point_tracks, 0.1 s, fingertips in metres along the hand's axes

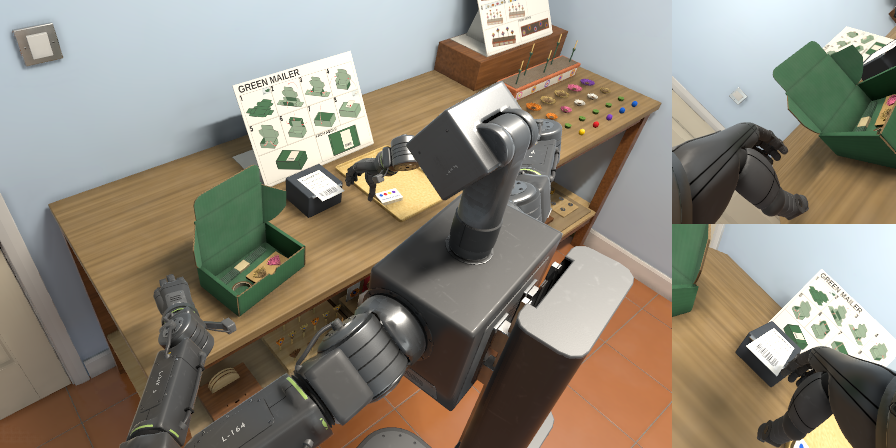R 63 -90 1388, -14 71 69, -70 -57 44, 62, tips 12 2 104, 17 77 105, 3 77 105, -11 77 102, -24 78 91. L -311 158 1063, -25 33 91, 32 92 -24, 53, tips 12 -6 104, 18 -73 105, 3 -72 105, -10 -72 103, -23 -74 92. Base. Camera 1770, 5 -74 -67
0: (367.1, 152.3, 1.305)
1: (370.3, 197.2, 1.370)
2: (348.0, 180.6, 1.406)
3 thumb: (0.012, 0.002, 0.104)
4 index: (0.017, 0.077, 0.105)
5 middle: (0.003, 0.077, 0.105)
6 ring: (-0.011, 0.077, 0.102)
7 little: (-0.024, 0.078, 0.091)
10: (179.4, 288.9, 0.954)
11: (185.4, 319.0, 1.054)
12: (176.2, 284.3, 1.072)
13 thumb: (0.012, -0.006, 0.104)
14 index: (0.018, -0.073, 0.105)
15 middle: (0.003, -0.072, 0.105)
16 ring: (-0.010, -0.072, 0.103)
17 little: (-0.023, -0.074, 0.092)
base: (0.000, 0.000, 0.000)

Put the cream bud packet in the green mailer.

0: (382.4, 141.9, 1.344)
1: (384.9, 187.2, 1.403)
2: (366.5, 170.3, 1.449)
3 thumb: (0.013, 0.003, 0.104)
4 index: (0.017, 0.076, 0.105)
5 middle: (0.003, 0.077, 0.106)
6 ring: (-0.011, 0.076, 0.102)
7 little: (-0.023, 0.077, 0.091)
10: (179.4, 288.8, 0.954)
11: (185.4, 319.1, 1.054)
12: (176.2, 284.3, 1.072)
14 index: (0.017, -0.073, 0.105)
15 middle: (0.003, -0.073, 0.105)
